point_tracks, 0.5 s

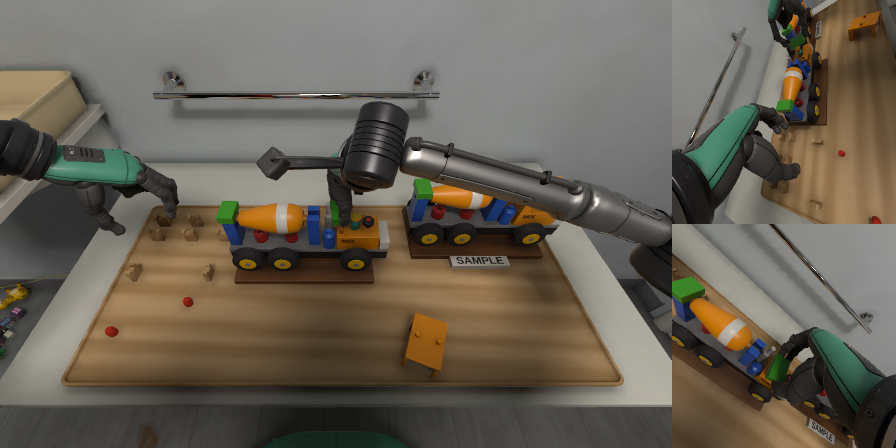R 9 -26 499, -1 64 77, -12 -76 64, 37, tips 14 21 124, 24 73 125, 6 73 125, -10 42 56, -22 42 51. L -300 -10 468, -1 64 77, -84 41 -35, 59, tips 15 -10 124, 23 -83 125, 6 -83 125, -10 -40 66, -21 -40 59. Base. Head 0 43. Camera 1293, 0 -64 -77
0: (342.3, 147.1, 0.407)
1: (342.7, 220.4, 0.481)
2: (338.1, 195.4, 0.518)
3: (0.014, 0.021, 0.124)
4: (0.024, 0.073, 0.125)
5: (0.006, 0.073, 0.125)
6: (-0.010, 0.042, 0.056)
7: (-0.022, 0.042, 0.051)
10: (96.3, 154.1, 0.376)
11: (115.1, 227.3, 0.455)
12: (168.9, 207.0, 0.482)
13: (0.015, -0.010, 0.124)
14: (0.023, -0.083, 0.125)
15: (0.006, -0.083, 0.125)
16: (-0.010, -0.040, 0.066)
17: (-0.021, -0.040, 0.059)
base: (0.000, 0.000, 0.000)
head: (0.001, 0.751)

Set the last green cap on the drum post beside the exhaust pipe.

0: (310.3, 142.4, 0.432)
1: (313.8, 209.5, 0.511)
2: (314.9, 192.0, 0.538)
3: (0.017, 0.051, 0.115)
4: (0.022, 0.057, 0.121)
5: (0.005, 0.058, 0.120)
6: (-0.011, 0.042, 0.057)
10: (96.3, 154.3, 0.376)
11: (115.4, 227.5, 0.455)
12: (168.8, 207.2, 0.482)
13: (0.015, -0.010, 0.125)
14: (0.024, -0.083, 0.126)
16: (-0.010, -0.040, 0.065)
17: (-0.021, -0.039, 0.059)
head: (0.002, 0.751)
